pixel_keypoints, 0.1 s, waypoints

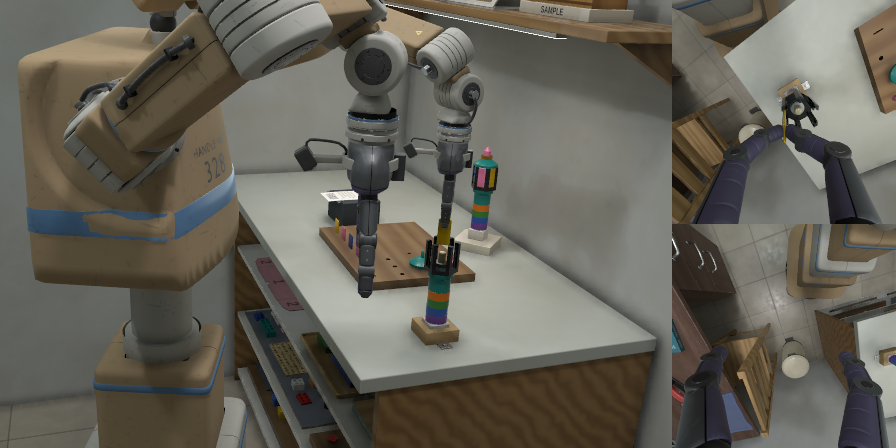R 33 43 920, -5 94 34, 1 -34 94, 126, tips 0 -74 146, 0 74 147. L 201 -8 1395, -5 95 32, 19 -30 93, 0, tips 0 8 145, 0 -6 146. Base. Camera 701, 5 -94 -34

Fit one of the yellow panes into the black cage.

R533408500528588500525519500 L614399500608492501607497501t500489494i500518491 B500499500
